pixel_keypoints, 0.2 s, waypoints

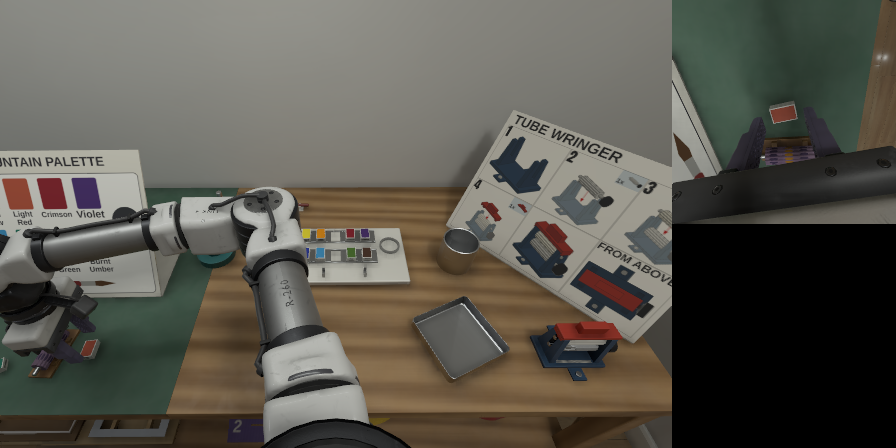R -452 209 587, 0 70 71, 13 71 -70, 46. Base. Head 0 45. Camera 603, 0 -71 -71

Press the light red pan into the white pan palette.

R208628520 B500500500
